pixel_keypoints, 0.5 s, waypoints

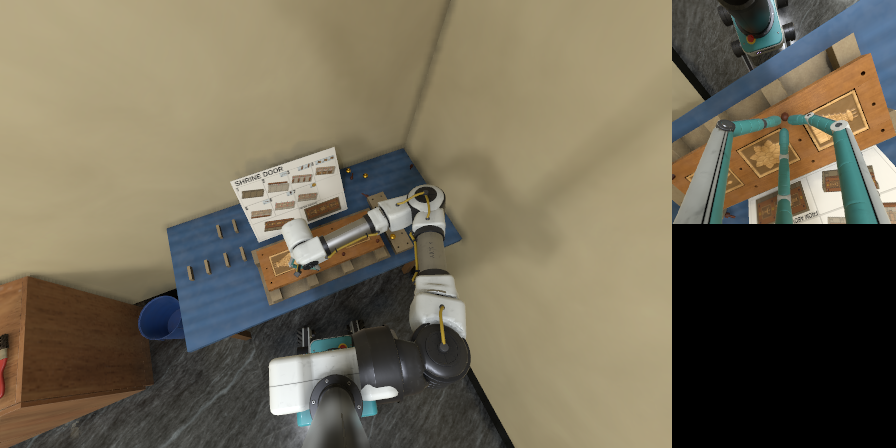R -107 154 1083, 1 43 90, -79 -55 27, 13, tips 0 -12 200, 12 7 200, -11 7 200. Base. Camera 1155, 0 -43 -90

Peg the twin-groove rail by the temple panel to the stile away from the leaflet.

R467544501472562502469558499t500509500i491494500m508495500 B500500500
